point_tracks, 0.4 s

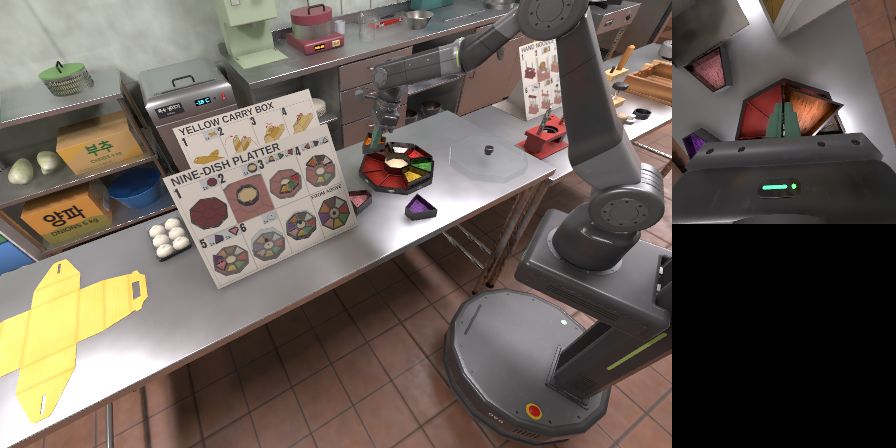R 122 -258 996, -21 70 68, -11 -71 69, 2. Base. Camera 670, -7 -69 -72
0: (384.9, 107.8, 0.914)
1: (373.6, 145.1, 0.989)
2: (372.2, 141.5, 1.004)
base: (0.000, 0.000, 0.000)

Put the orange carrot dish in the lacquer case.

0: (382.9, 117.5, 0.940)
1: (371.9, 152.9, 1.015)
2: (370.7, 149.6, 1.029)
